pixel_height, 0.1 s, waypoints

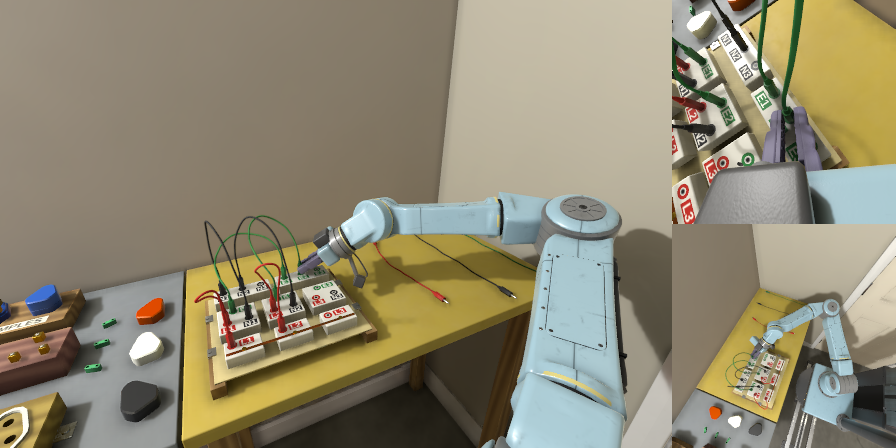R -84 360 578, -82 57 2, 3 1 100, 10. Camera 426, -2 41 91, 100 4 0

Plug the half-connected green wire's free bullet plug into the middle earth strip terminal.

R303267064501500501512
